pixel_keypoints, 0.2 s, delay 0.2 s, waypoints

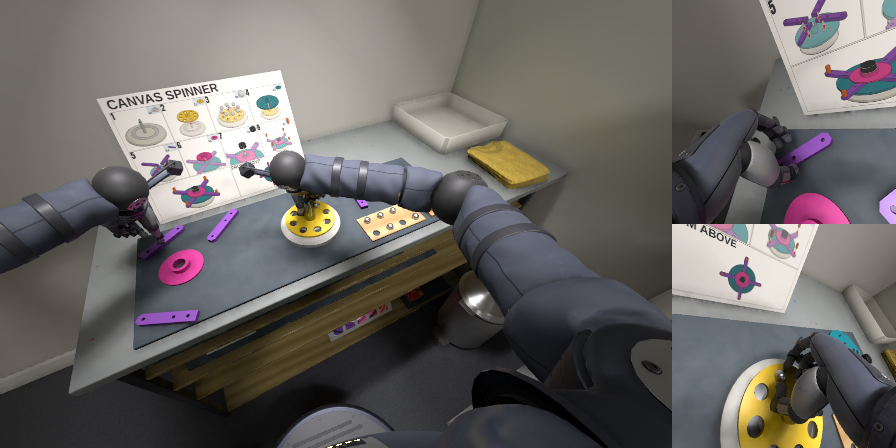R -83 -46 690, 0 68 74, 20 -72 66, 12, tips 17 27 107, 18 64 107, 6 44 67, -10 42 59, -22 40 54. L -438 26 602, 0 68 74, 88 36 -33, 32, tips 15 -23 125, 24 -70 126, 6 -70 125, -10 -40 66, -21 -39 59. Base. Camera 1362, 0 -68 -74

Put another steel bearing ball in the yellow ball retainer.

R464413485466476483471462491t500501499i500500500m500499506r500498505l500500503 L286458500325522498310508502t500501500i500500500m500499500r500500500l500500500 B500500500
